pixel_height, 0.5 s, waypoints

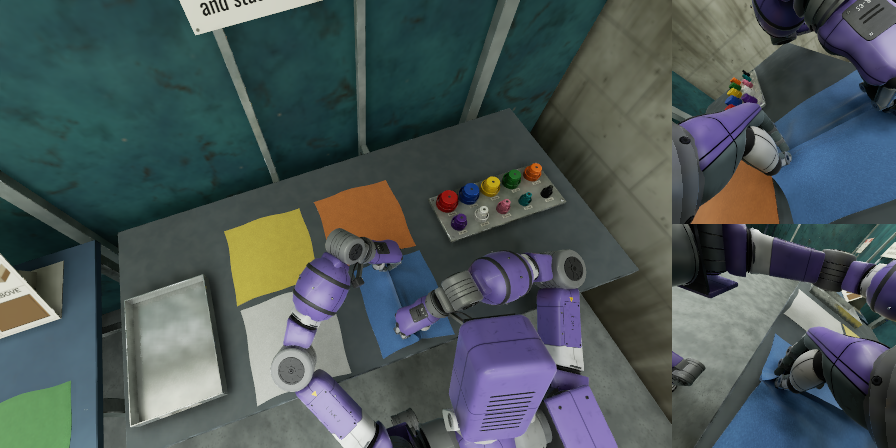R 121 973 190, 0 100 0, -95 0 -30, 0, tips 15 41 125, 23 55 125, 8 53 126, -10 43 55. L 68 944 354, 0 100 0, -96 0 -30, 0, tips 15 -43 122, 17 -57 123, 6 -45 62, -10 -44 55. Base. Camera 989, -7 88 47, 100 8 0

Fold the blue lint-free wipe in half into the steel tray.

R410328033500500500501t503525489i498489496m498487494r500499501 L386265061t504480491i504519491m500500500r500500500 B500500500
